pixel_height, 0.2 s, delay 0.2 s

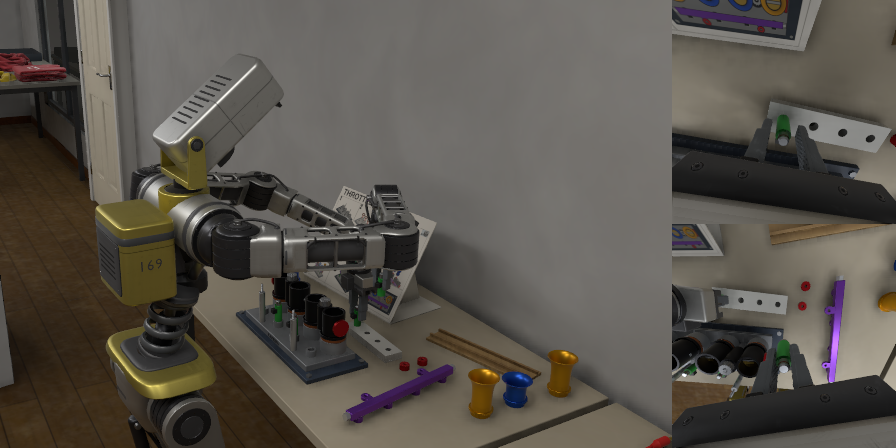R 123 715 1654, 0 100 0, 75 0 -66, 17. L 77 875 1824, 0 100 -1, 50 -1 -87, 33. Base. Camera 931, 1 33 95, 100 -2 0

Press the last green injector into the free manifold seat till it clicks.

R381282217500500500483 L357314051500500500500 B500500500
